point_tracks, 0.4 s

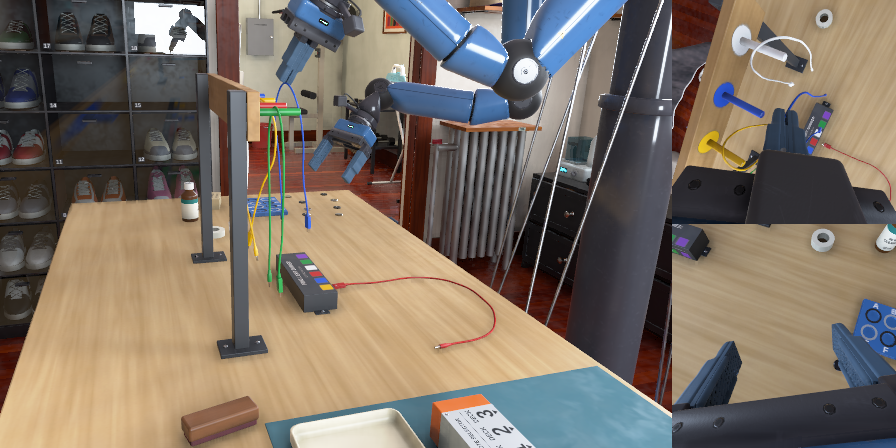R -12 -124 1357, -53 82 -20, -74 -32 60, 94. L -84 -253 998, -52 77 36, 77 25 58, 1. Base. Camera 407, 3 -96 -29
0: (357.0, 127.6, 1.381)
1: (348.4, 175.8, 1.323)
2: (312.1, 162.5, 1.391)
10: (321.4, 8.9, 0.954)
11: (290.2, 75.7, 1.004)
12: (279.9, 70.7, 0.992)
base: (0.000, 0.000, 0.000)

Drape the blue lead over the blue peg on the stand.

0: (356.8, 127.7, 1.381)
1: (348.2, 176.0, 1.323)
2: (311.9, 162.6, 1.391)
10: (290.7, 10.7, 0.939)
11: (260.3, 78.3, 0.989)
12: (249.9, 73.5, 0.977)
